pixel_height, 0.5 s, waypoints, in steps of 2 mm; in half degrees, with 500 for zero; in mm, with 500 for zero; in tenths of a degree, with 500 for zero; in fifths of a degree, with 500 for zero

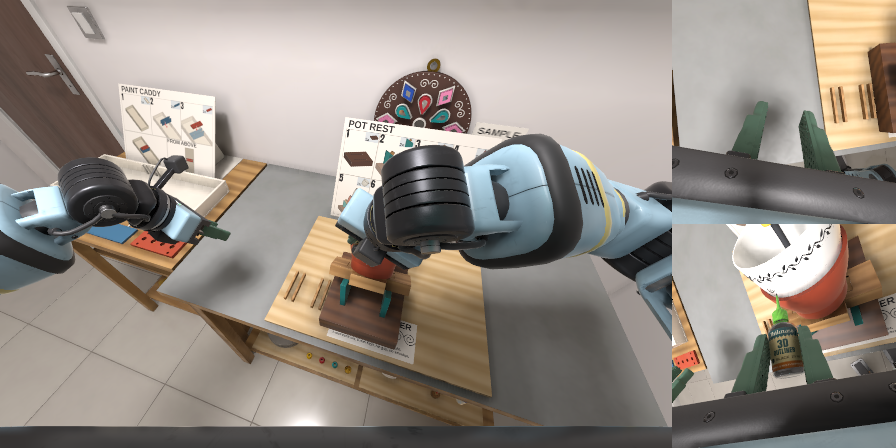R 46 325 259, -14 87 46, 84 35 -40, 29. L -250 391 347, 32 85 43, 81 -1 -59, 34. Base. Head 0 47. Camera 1345, 0 73 68, 100 0 0

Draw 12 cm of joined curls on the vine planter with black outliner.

R364241509500500500499 L216229477 B500500500
